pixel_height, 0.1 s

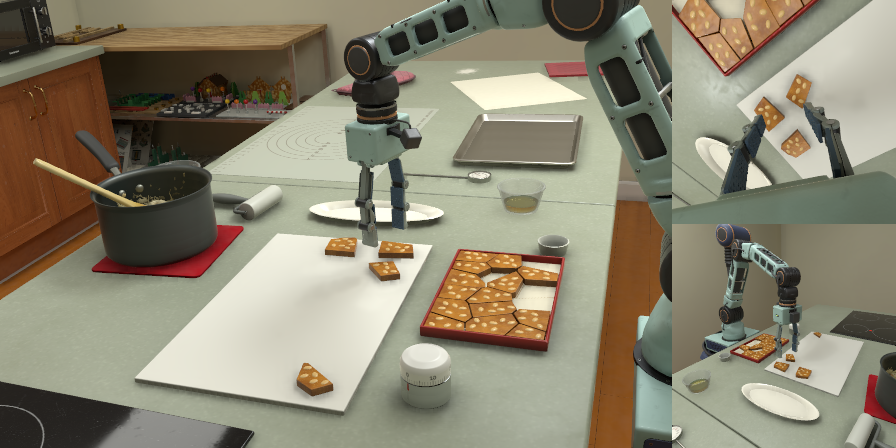R 42 498 1141, 1 100 0, -64 1 -77, 69. Base. Camera 574, -3 39 92, 100 8 0

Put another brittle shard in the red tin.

R359219073501476501500 B500500500
